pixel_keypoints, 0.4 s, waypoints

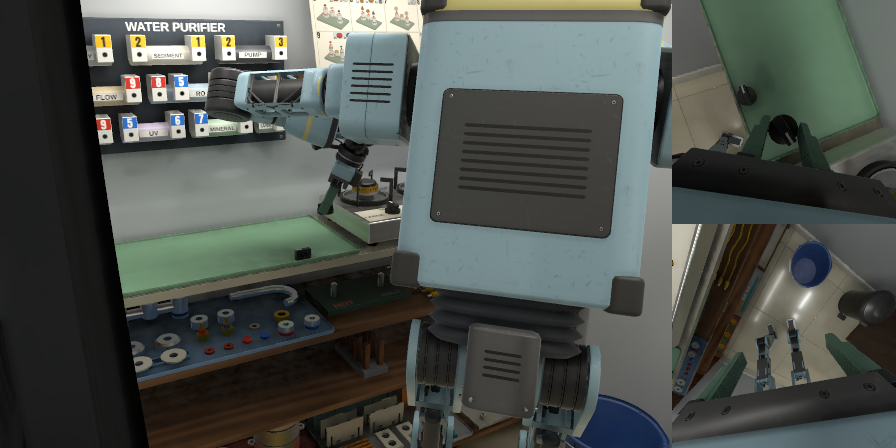R 485 -159 1195, -1 94 33, 96 10 -27, 110. L -26 -44 1346, -43 84 33, 8 -33 94, 39. Base. Camera 1287, 1 -95 -33

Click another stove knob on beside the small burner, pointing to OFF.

R733302500 L570416482545482464553492471 B500500500
